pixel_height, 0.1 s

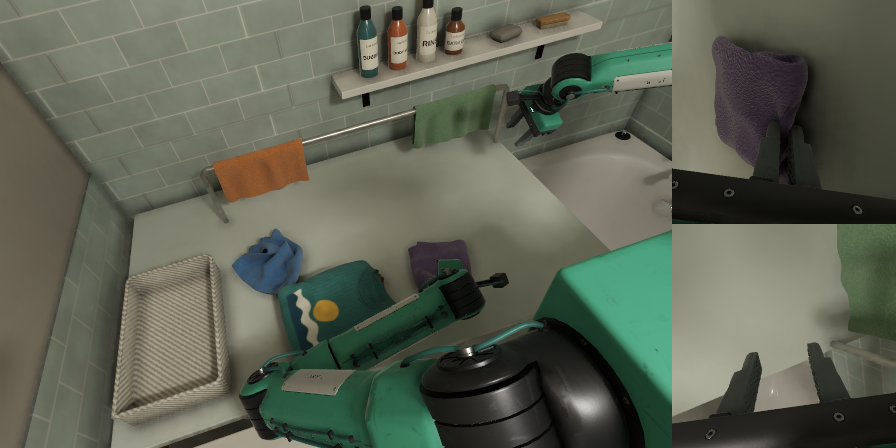R 383 636 830, -21 90 38, -21 -43 88, 44. L 154 794 504, 4 77 64, -5 64 -77, 8. Base. Camera 820, -10 74 67, 99 13 0

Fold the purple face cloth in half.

R515132184 L443280025500500500512 B500500500
